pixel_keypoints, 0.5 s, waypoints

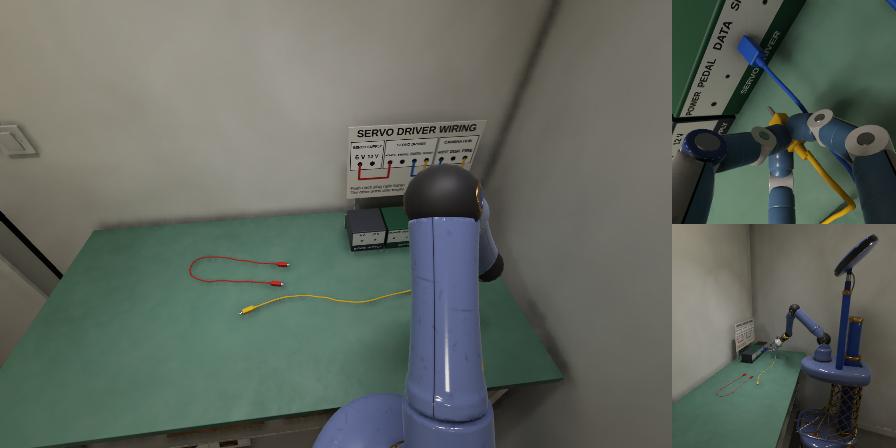R 274 96 888, -15 5 99, 12 99 -3, 2, tips 0 -3 141, 11 4 145, -11 4 145. Base. Camera 752, 0 -73 -68

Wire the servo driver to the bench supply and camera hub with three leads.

R620541570601523560601541564t500504498i465489472m535490471
